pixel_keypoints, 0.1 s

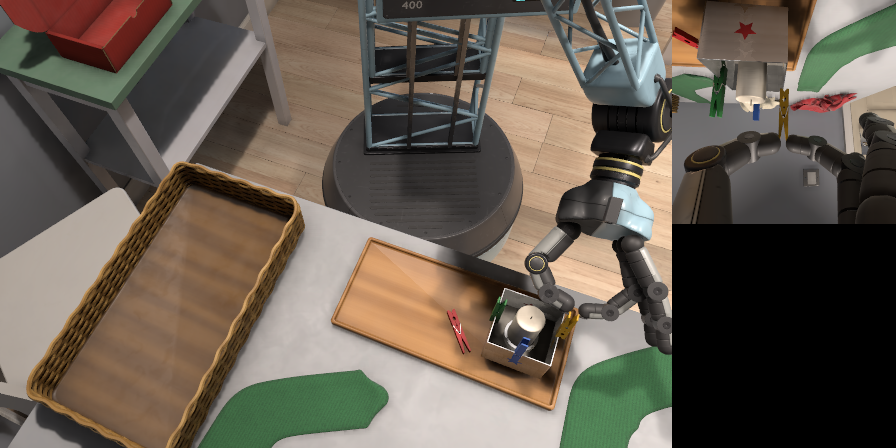R 314 117 744, -27 96 3, 92 26 -28, 5, tips 0 -16 158, 30 104 172, 0 12 160, -30 104 172. Camera 889, -9 -49 -87

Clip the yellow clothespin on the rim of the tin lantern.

R761502504729629503744636505t500507496i500499501m500489494r500499501
